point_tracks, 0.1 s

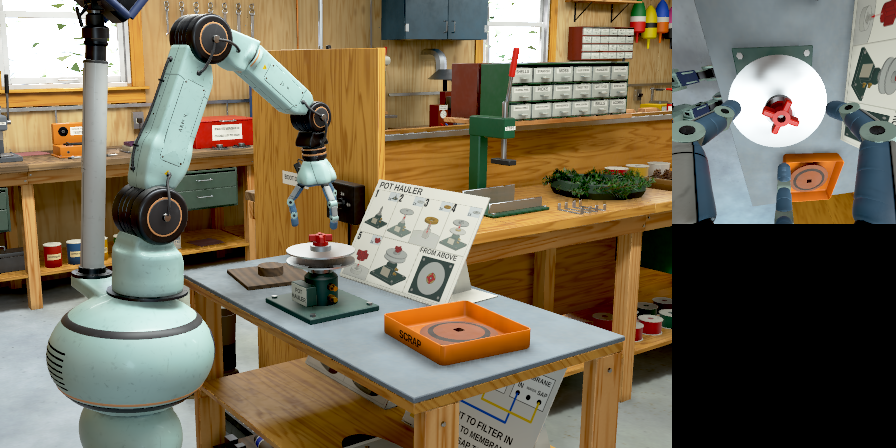R -38 -13 2009, 9 96 26, 100 -9 -1, 106, tips 0 -62 147, 52 30 147, -52 30 147. Base. Camera 615, -1 -98 -20
0: (314.8, 169.8, 1.977)
1: (293.8, 220.0, 2.009)
2: (345.1, 215.4, 2.008)
3: (0.000, -0.062, 0.147)
4: (0.052, 0.030, 0.147)
5: (-0.052, 0.030, 0.147)
base: (0.000, 0.000, 0.000)

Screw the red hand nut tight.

0: (309.0, 153.5, 1.953)
1: (286.8, 206.9, 1.997)
2: (352.1, 193.7, 1.991)
3: (0.000, -0.081, 0.147)
4: (0.071, 0.041, 0.146)
5: (-0.071, 0.041, 0.146)
